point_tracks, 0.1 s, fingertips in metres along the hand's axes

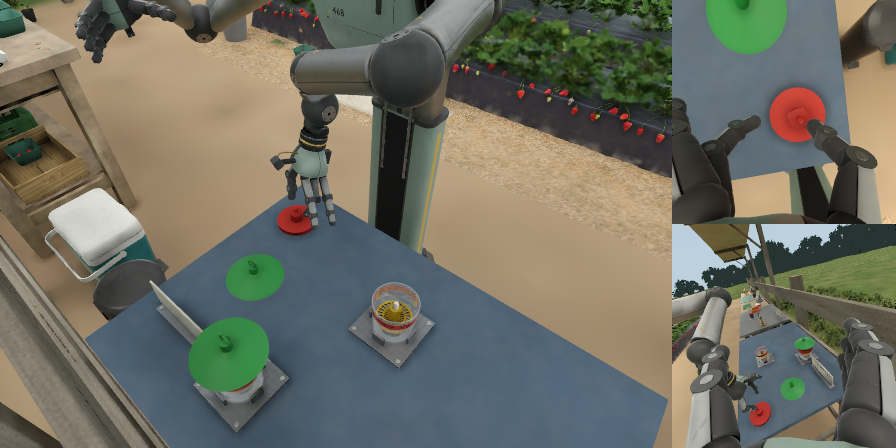R -370 -348 751, 50 66 -56, -86 46 -22, 126, tips 0 -75 145, 23 74 147, 0 74 147, -23 74 147. L -85 -51 981, -23 80 55, -55 -57 61, 53, tips 0 36 145, 23 -102 129, 0 -35 146, -23 -103 129. Camera 748, -2 -70 -72
0: (114.4, 3.8, 0.818)
1: (167.0, 14.2, 0.767)
2: (88.0, 43.4, 0.734)
3 thumb: (0.000, -0.075, 0.145)
4 index: (0.023, 0.074, 0.147)
5 middle: (0.000, 0.074, 0.147)
6 ring: (-0.023, 0.074, 0.147)
10: (308.5, 155.5, 0.915)
11: (291.2, 193.0, 1.004)
12: (306.6, 209.8, 0.959)
13 thumb: (0.000, 0.036, 0.145)
14 index: (0.023, -0.102, 0.129)
15 middle: (0.000, -0.035, 0.146)
16 ring: (-0.023, -0.103, 0.129)

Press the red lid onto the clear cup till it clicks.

0: (114.4, 3.7, 0.818)
1: (167.0, 14.2, 0.767)
2: (87.9, 43.4, 0.734)
10: (303.8, 154.0, 0.932)
11: (287.0, 190.9, 1.021)
12: (302.2, 207.5, 0.976)
